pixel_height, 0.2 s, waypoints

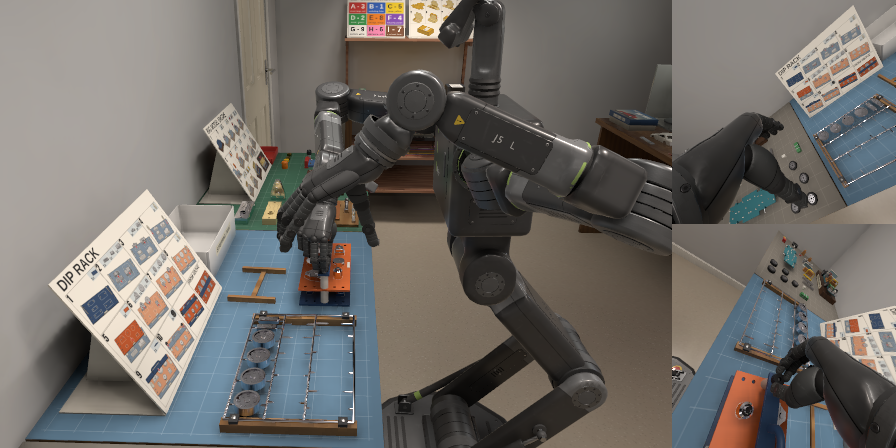R -28 578 1045, 0 100 1, -28 0 -96, 11, tips 18 33 125, 22 61 125, 6 56 125, -10 42 62, -21 41 56. L -7 317 648, 0 100 0, 100 0 -4, 96, tips 15 12 123, 21 -106 124, 4 -106 125, -13 -107 122, -28 -104 102. Base. Camera 687, 0 42 91, 100 0 0

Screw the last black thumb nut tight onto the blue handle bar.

R323263109500500500489t502501500i498501500m498498500r500500500l501500499 B500500500
